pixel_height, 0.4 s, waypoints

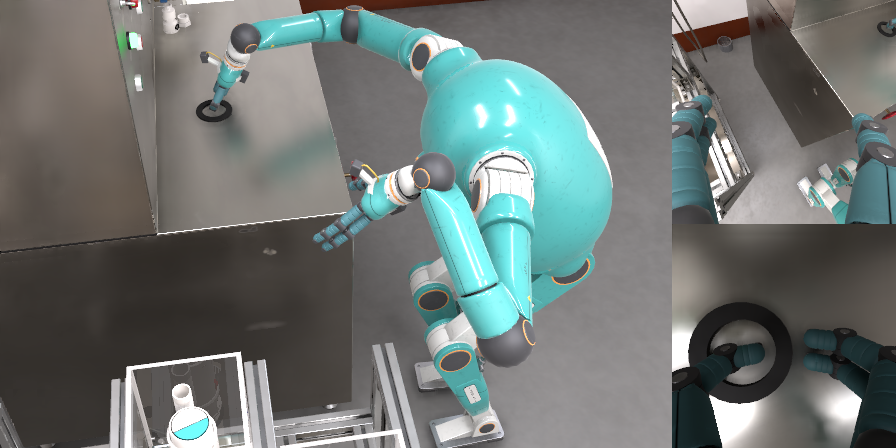R -321 1338 1883, -41 89 19, 20 -11 97, 32, tips 0 -25 130, 12 24 130, -12 24 130. L 0 1086 1173, -65 68 34, 38 -9 92, 126, tips 0 75 145, 12 -74 147, -12 -74 147. Camera 1349, 0 69 72, 100 1 0

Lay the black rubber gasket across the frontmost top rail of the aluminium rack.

R216101003500500500499t500500500i500500500m500500500 L339212263
